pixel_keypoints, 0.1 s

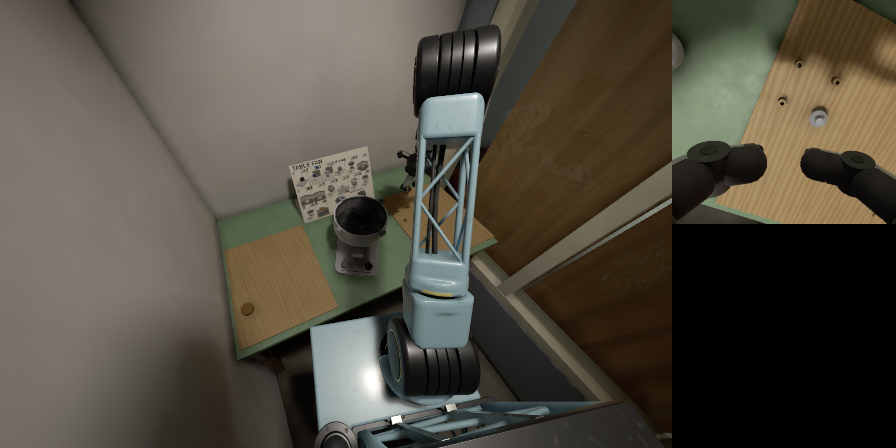R 341 -164 1016, 3 60 80, 70 -58 41, 22, tips 0 -24 158, 30 125 157, 0 22 160, -30 125 157. Base. Camera 1700, 0 -62 -78

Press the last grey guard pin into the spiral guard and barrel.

R589422537580454537584449531t500500500i500500500m500500501r500499500 B500500500
